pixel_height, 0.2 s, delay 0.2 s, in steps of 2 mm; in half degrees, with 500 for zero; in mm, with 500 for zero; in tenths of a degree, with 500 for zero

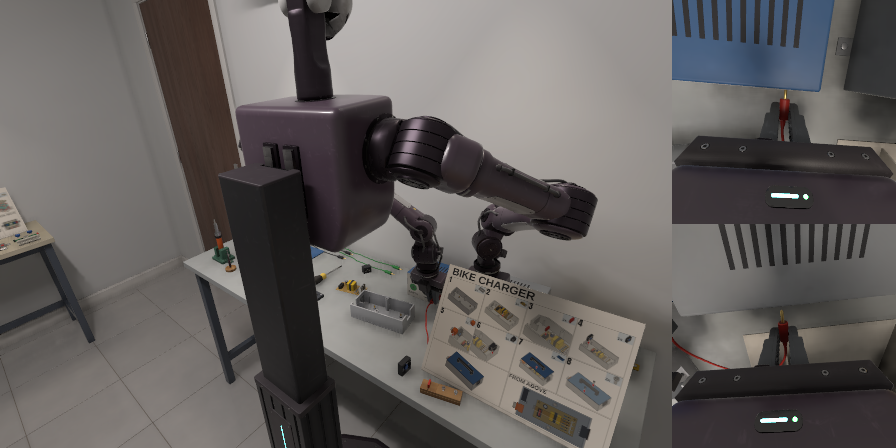R 379 706 882, 7 100 -6, 74 -9 -67, 12. L 253 756 1015, 17 97 19, 74 0 -68, 12. Base. Camera 1586, -4 41 91, 100 9 0

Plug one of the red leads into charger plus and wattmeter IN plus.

R487307441500500500488 L434296416500500500488 B500500500
